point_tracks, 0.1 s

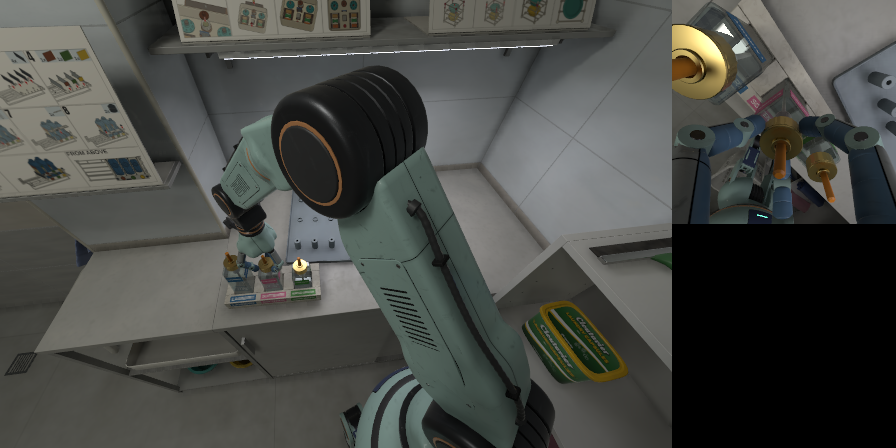R -191 106 686, 1 66 75, 87 -38 32, 39, tips 0 -29 146, 21 12 146, -26 13 146. Base. Camera 1561, 0 -65 -76
0: (254.2, 234.7, 0.596)
1: (254.7, 266.5, 0.677)
2: (275.3, 257.3, 0.696)
3: (0.000, -0.029, 0.146)
4: (0.021, 0.012, 0.146)
5: (-0.026, 0.013, 0.146)
base: (0.000, 0.000, 0.000)

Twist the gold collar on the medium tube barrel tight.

0: (254.6, 234.4, 0.596)
1: (257.5, 269.8, 0.670)
2: (272.5, 254.4, 0.703)
5: (-0.025, 0.012, 0.145)
